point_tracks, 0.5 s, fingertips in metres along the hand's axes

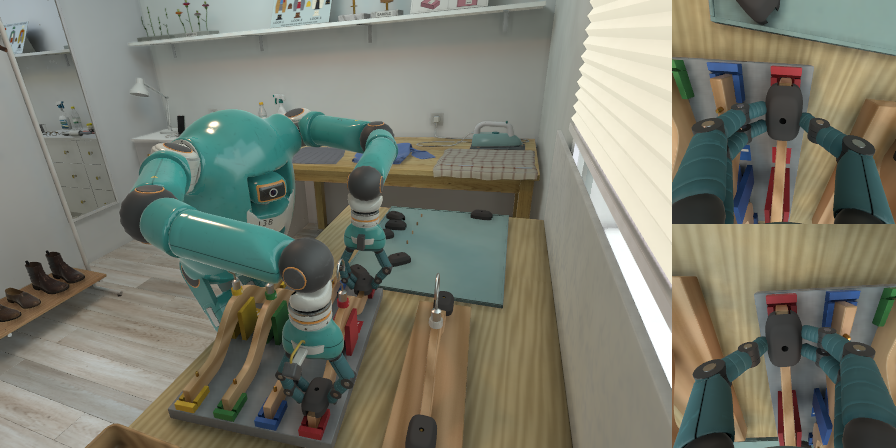R -29 263 636, 4 89 45, -96 -9 26, 32, tips 0 -24 145, 12 25 146, -12 25 146. L 64 131 923, 2 92 40, 96 10 -26, 32, tips 0 24 144, 12 -25 146, -12 -25 146. Base. Camera 563, -7 -91 -40
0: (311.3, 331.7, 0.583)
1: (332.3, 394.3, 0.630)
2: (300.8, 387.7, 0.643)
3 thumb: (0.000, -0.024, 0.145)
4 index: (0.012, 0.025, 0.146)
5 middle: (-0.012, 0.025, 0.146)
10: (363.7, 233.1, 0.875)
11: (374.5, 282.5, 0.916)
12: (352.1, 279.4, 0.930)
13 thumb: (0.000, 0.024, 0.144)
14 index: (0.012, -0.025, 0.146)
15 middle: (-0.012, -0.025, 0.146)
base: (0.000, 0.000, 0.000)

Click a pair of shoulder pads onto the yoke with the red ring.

0: (312.3, 336.7, 0.587)
1: (328.5, 397.8, 0.635)
2: (306.1, 393.1, 0.645)
3 thumb: (0.000, 0.013, 0.124)
4 index: (0.012, -0.007, 0.132)
5 middle: (-0.012, -0.007, 0.132)
10: (363.7, 236.9, 0.879)
11: (371.3, 285.5, 0.922)
12: (355.2, 283.3, 0.932)
13 thumb: (0.000, -0.012, 0.125)
14 index: (0.012, 0.006, 0.133)
15 middle: (-0.012, 0.006, 0.133)
